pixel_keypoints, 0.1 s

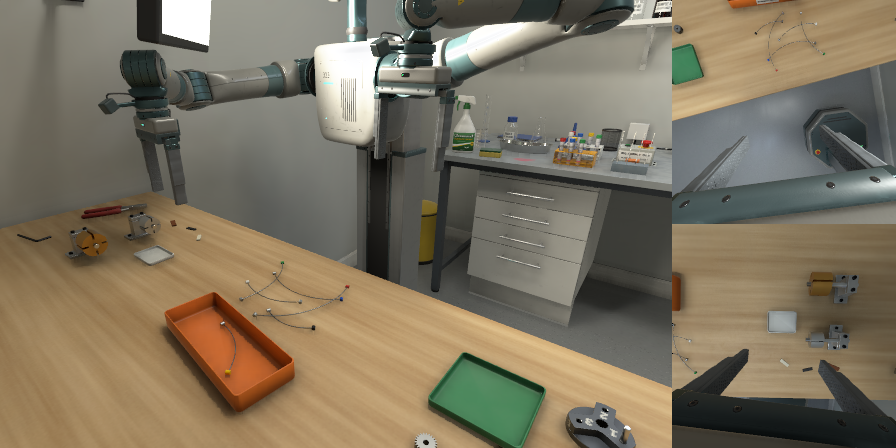R -380 -73 874, 2 92 38, -68 -27 69, 128. L 139 -129 753, -1 93 37, -68 -28 68, 128. Camera 392, -2 -93 -38

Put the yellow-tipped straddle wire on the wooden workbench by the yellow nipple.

R322371499346462499321441499 L580343484539425476602454480
